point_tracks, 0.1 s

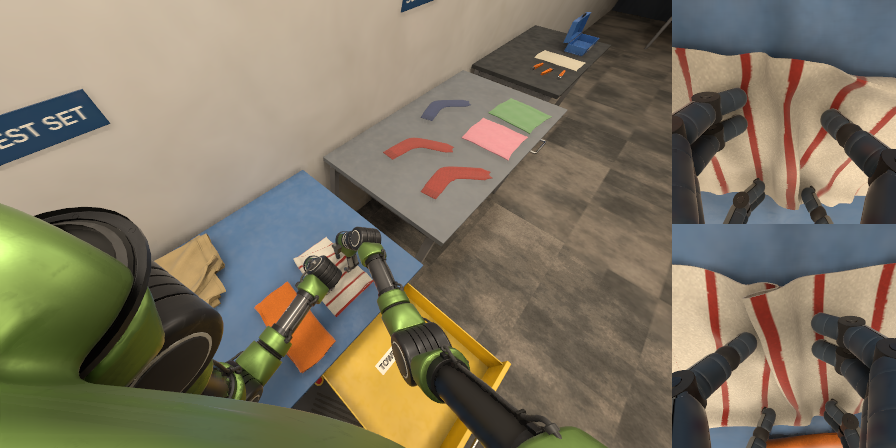R 28 144 977, -7 63 77, 63 63 -45, 42, tips 0 -30 145, 12 29 146, -12 29 146. L -54 210 933, 10 52 85, -63 -62 46, 57, tips 0 38 146, 12 -36 147, -12 -36 146. Base. Head 20 55. Camera 1713, 0 -57 -82
0: (345.5, 242.4, 0.885)
1: (337.1, 254.8, 0.991)
2: (347.5, 266.0, 0.963)
3: (0.000, -0.030, 0.145)
4: (0.012, 0.029, 0.146)
5: (-0.012, 0.029, 0.146)
10: (314.8, 267.7, 0.832)
11: (314.1, 272.4, 0.951)
12: (326.7, 287.7, 0.916)
13: (0.000, 0.038, 0.146)
14: (0.012, -0.036, 0.147)
15: (-0.012, -0.036, 0.146)
base: (0.000, 0.000, 0.000)
head: (0.349, 0.959)

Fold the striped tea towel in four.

0: (345.5, 242.0, 0.883)
1: (336.4, 253.8, 0.991)
2: (348.1, 266.4, 0.959)
3: (0.000, -0.035, 0.145)
4: (0.012, 0.034, 0.146)
5: (-0.012, 0.034, 0.146)
10: (314.9, 267.3, 0.830)
11: (313.9, 271.9, 0.950)
12: (327.1, 287.7, 0.913)
13: (0.000, 0.039, 0.146)
14: (0.012, -0.037, 0.147)
15: (-0.012, -0.038, 0.146)
